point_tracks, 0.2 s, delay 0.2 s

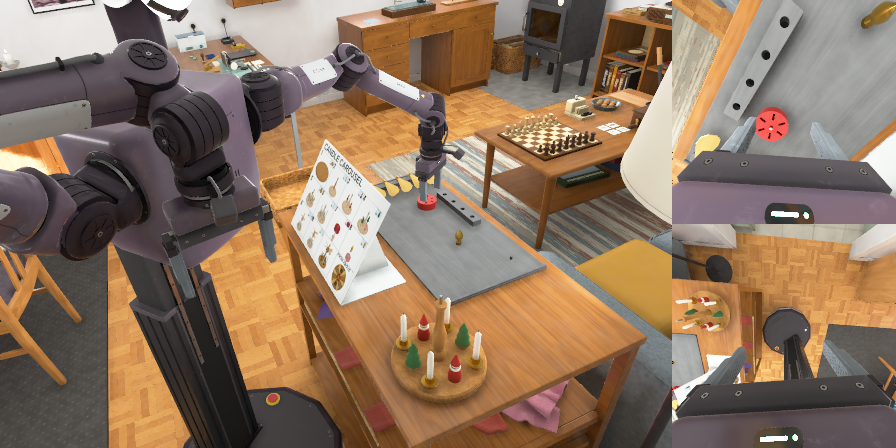R -145 62 651, 9 82 57, -85 36 -39, 110. L 297 -104 1484, 10 82 56, -61 50 -62, 78. Base. Camera 1651, -9 -82 -57
0: (208.6, 193.7, 0.583)
1: (271.9, 250.0, 0.676)
2: (183.6, 287.7, 0.626)
10: (430.2, 155.5, 1.417)
11: (421.9, 197.2, 1.454)
12: (437.2, 183.0, 1.515)
base: (0.000, 0.000, 0.000)

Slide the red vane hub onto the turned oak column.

0: (208.5, 193.8, 0.583)
1: (271.8, 250.0, 0.676)
2: (183.5, 287.7, 0.626)
10: (426.5, 152.5, 1.446)
11: (416.9, 192.9, 1.487)
12: (434.6, 179.8, 1.542)
